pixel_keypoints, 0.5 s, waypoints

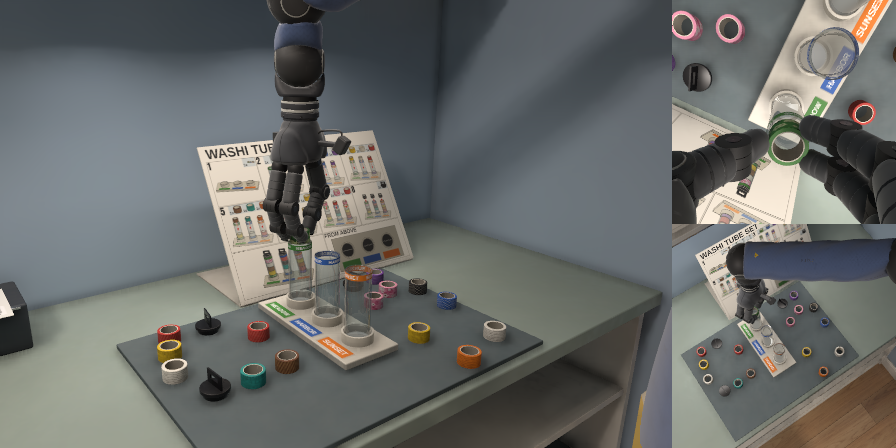R -58 4 950, -1 96 29, -50 25 -83, 23, tips 0 -23 176, 15 21 177, -15 24 178. Base. Camera 442, 1 -96 -29

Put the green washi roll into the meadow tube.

R464399501469503495460509508t500505499i500498500m500495499 B500500500
